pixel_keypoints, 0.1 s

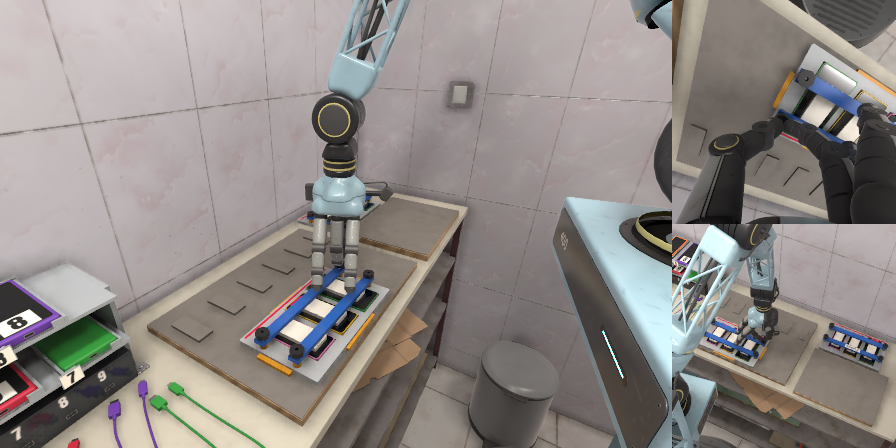R 6 63 716, 0 90 43, -10 43 -90, 0, tips 0 -13 176, 30 103 173, 0 9 178, -30 98 175. Camera 447, 1 -90 -43

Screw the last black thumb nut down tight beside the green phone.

R502465501504542498498547502t500510496i500500500m500485493r500500500
